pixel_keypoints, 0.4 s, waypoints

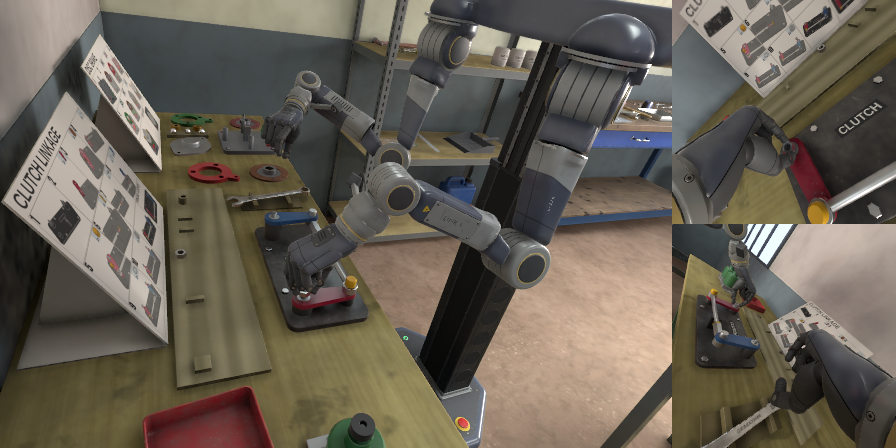R -135 -158 997, -25 97 6, -15 2 -99, 16, tips 17 25 106, 17 69 108, 7 43 74, -10 40 66, -21 39 60. L -53 113 721, -15 84 52, 96 -1 29, 5, tips 16 -33 124, 15 -62 125, 7 -45 63, -10 -43 56, -22 -42 51. Base. Camera 527, 15 -85 -51

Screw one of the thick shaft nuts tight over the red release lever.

R456330500t500500500i500500500m500500500r500501499l500500500 L477511502475596497464594505t500492497i501509498m500500500r500500500l500500500
